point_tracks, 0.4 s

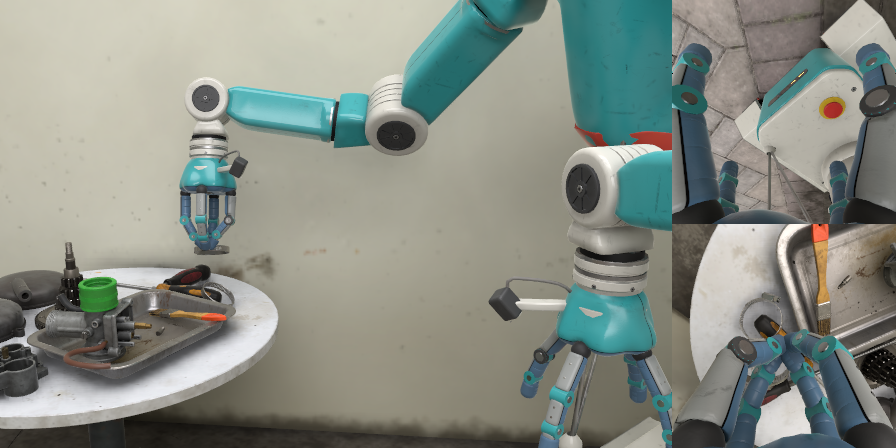R -196 28 1068, -1 100 -6, -100 0 9, 0, tips 0 -5 123, 7 0 123, 0 5 121, -9 0 123. L 237 175 638, 1 97 25, -63 -19 76, 126, tips 0 73 123, 73 0 123, 0 -73 123, -73 0 123. Camera 396, 0 -97 -25
0: (207.6, 162.9, 1.075)
1: (212.6, 241.2, 1.067)
2: (199.7, 241.1, 1.068)
3: (0.000, -0.005, 0.123)
4: (0.007, 0.000, 0.123)
5: (0.000, 0.005, 0.121)
6: (-0.009, 0.000, 0.123)
10: (607.1, 290.7, 0.609)
11: (528.6, 386.3, 0.694)
12: (675.4, 450.1, 0.583)
13: (0.000, 0.073, 0.123)
14: (0.073, 0.000, 0.123)
15: (0.000, -0.073, 0.123)
16: (-0.073, 0.000, 0.123)

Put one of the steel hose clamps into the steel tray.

0: (194.7, 168.1, 1.008)
1: (193.5, 251.9, 1.007)
2: (179.6, 250.5, 1.007)
3: (0.000, 0.004, 0.117)
4: (-0.007, 0.000, 0.115)
5: (0.000, -0.006, 0.114)
6: (0.007, 0.000, 0.114)
10: (607.1, 290.7, 0.609)
11: (528.6, 386.3, 0.694)
12: (675.3, 450.1, 0.583)
